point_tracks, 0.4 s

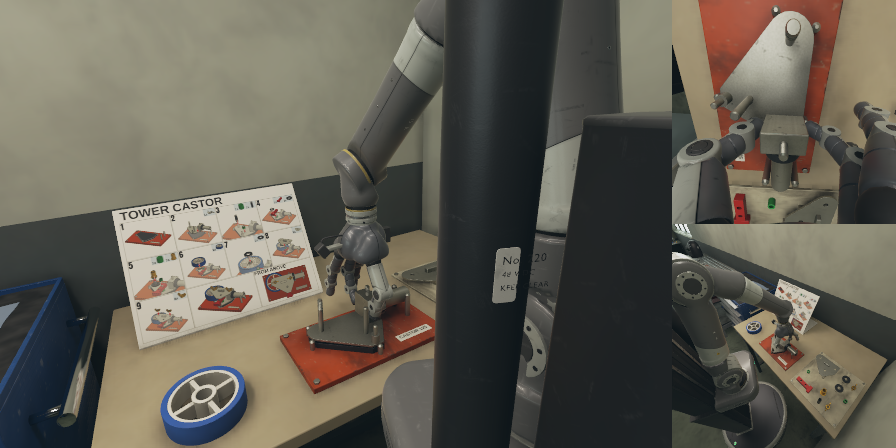R 58 161 718, 5 95 29, -48 -23 85, 49, tips 0 -37 175, 30 95 176, 0 36 178, -30 95 176. Base. Camera 435, -6 -95 -31
0: (361.3, 246.7, 0.683)
1: (372.7, 308.2, 0.689)
2: (354.3, 294.0, 0.747)
3: (0.000, -0.037, 0.175)
4: (0.030, 0.095, 0.176)
5: (0.000, 0.036, 0.178)
6: (-0.030, 0.095, 0.176)
base: (0.000, 0.000, 0.000)

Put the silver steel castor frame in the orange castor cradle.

0: (361.3, 246.7, 0.683)
1: (373.9, 309.1, 0.685)
2: (353.3, 293.2, 0.751)
3: (0.000, -0.043, 0.175)
5: (0.000, 0.041, 0.178)
